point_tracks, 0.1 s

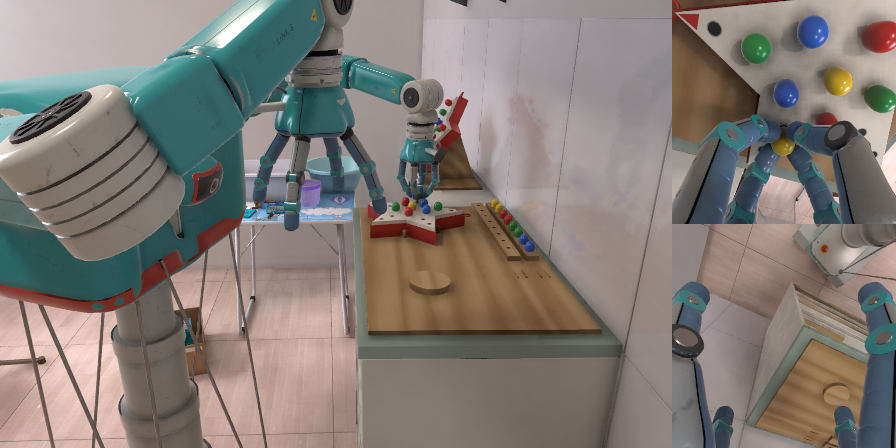R -21 -29 609, 2 93 36, 33 -34 88, 126, tips 0 -73 123, 72 0 123, 0 72 123, -72 0 123. L 183 -70 1206, 1 93 36, -42 33 -85, 12, tips 0 12 123, 13 0 123, 0 -13 123, -13 0 123. Base. Camera 436, -2 -93 -36
0: (313.2, 89.0, 0.566)
1: (290.5, 219.0, 0.545)
2: (337.4, 179.9, 0.673)
3: (0.000, -0.073, 0.123)
4: (0.072, 0.000, 0.123)
5: (0.000, 0.072, 0.123)
6: (-0.072, 0.000, 0.123)
10: (418.9, 139.0, 1.163)
11: (414.4, 194.0, 1.192)
12: (418.5, 190.0, 1.219)
13: (0.000, 0.012, 0.123)
14: (0.013, 0.000, 0.123)
15: (0.000, -0.013, 0.123)
16: (-0.013, 0.000, 0.123)
base: (0.000, 0.000, 0.000)

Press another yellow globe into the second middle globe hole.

0: (313.2, 89.0, 0.566)
1: (290.6, 219.1, 0.544)
2: (337.5, 180.0, 0.673)
10: (418.7, 142.9, 1.165)
11: (415.0, 196.9, 1.200)
12: (417.6, 194.4, 1.217)
13: (0.000, -0.001, 0.116)
14: (-0.005, 0.000, 0.112)
15: (0.000, 0.007, 0.112)
16: (0.005, 0.000, 0.112)
